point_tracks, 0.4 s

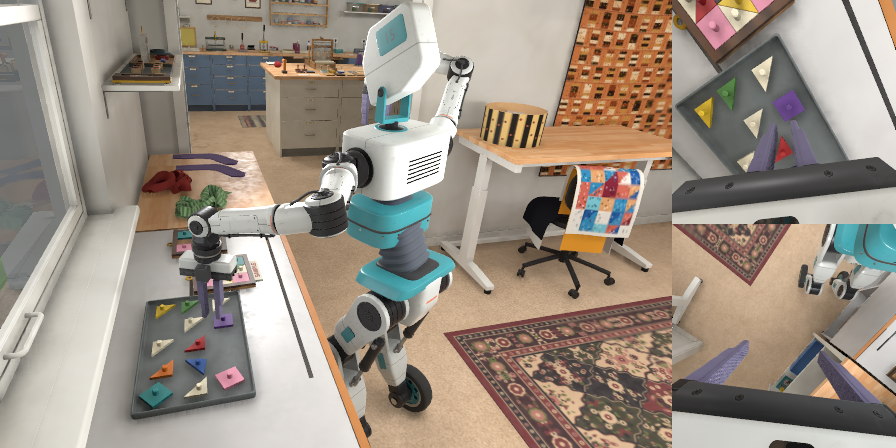R 161 -421 1805, -5 90 44, -70 28 -66, 128. L -318 227 1155, -5 90 44, 99 10 -9, 25. Base. Camera 786, 5 -90 -44
0: (377.8, 87.5, 1.752)
1: (386.5, 115.9, 1.854)
2: (363.0, 120.6, 1.756)
10: (208.0, 271.6, 1.102)
11: (219.7, 312.3, 1.153)
12: (202.9, 310.2, 1.157)
base: (0.000, 0.000, 0.000)

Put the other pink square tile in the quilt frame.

0: (377.8, 87.6, 1.752)
1: (386.5, 116.0, 1.853)
2: (362.9, 120.7, 1.756)
10: (216.0, 293.7, 1.022)
11: (228.5, 335.7, 1.075)
12: (209.8, 334.8, 1.074)
